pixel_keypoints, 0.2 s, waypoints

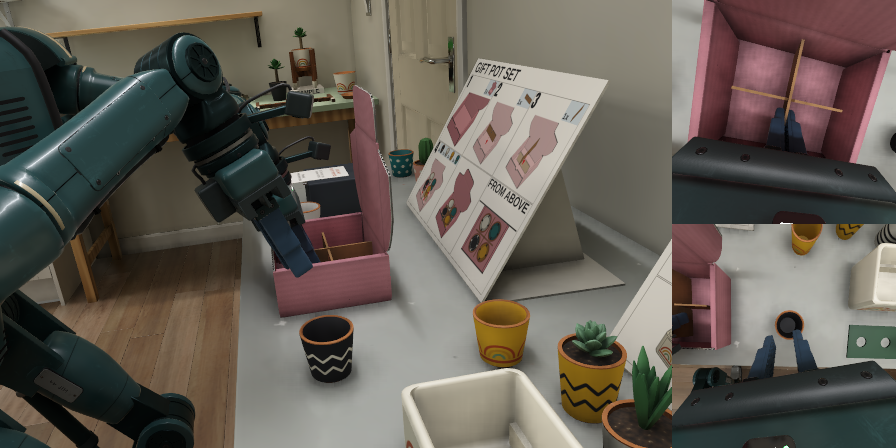R -44 36 574, 47 82 33, 37 16 -92, 26. L -36 50 803, 43 83 36, 14 34 -93, 2. Base. Camera 363, -10 -93 -35

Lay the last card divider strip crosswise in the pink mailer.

R395403500 L435448502475556504474549499
